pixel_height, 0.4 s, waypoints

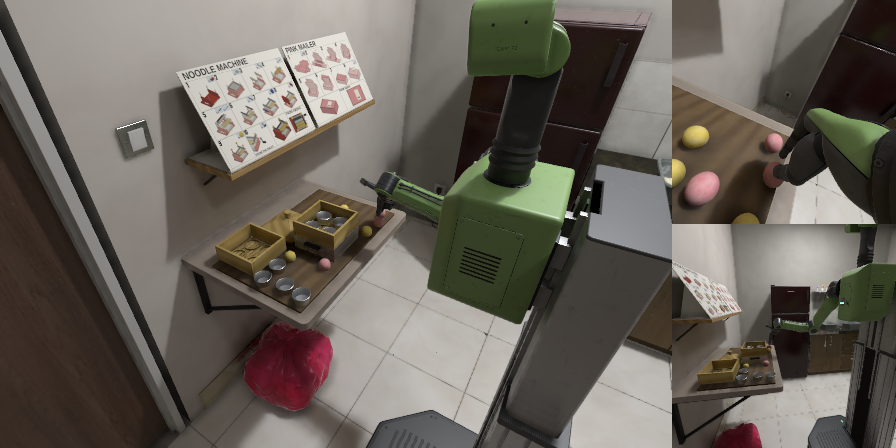R 160 754 1166, -22 96 17, 53 -2 84, 4, tips 15 33 125, 16 61 125, 7 44 74, -10 40 66. Base. Camera 828, 0 57 82, 100 1 0

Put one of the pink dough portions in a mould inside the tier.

R379213063499499501521t500486500i499514500m500500500r500500500 B500500500
